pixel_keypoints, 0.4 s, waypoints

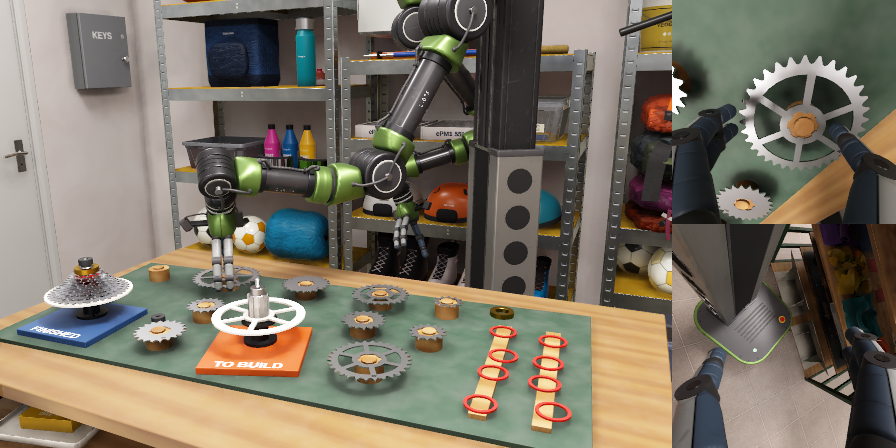R 228 72 1775, 10 93 -34, -59 -22 -77, 126, tips 0 -75 146, 12 74 147, -12 74 147. L -231 106 1253, 2 97 23, -12 -22 97, 102, tips 0 60 146, 12 -60 147, -12 -59 147. Base. Camera 1352, -2 -97 -24

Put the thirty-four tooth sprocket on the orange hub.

R570479500587541501563527500i500500500m500500500 L386495501392564503388593499t500500500i500500500m500500500 B500500500
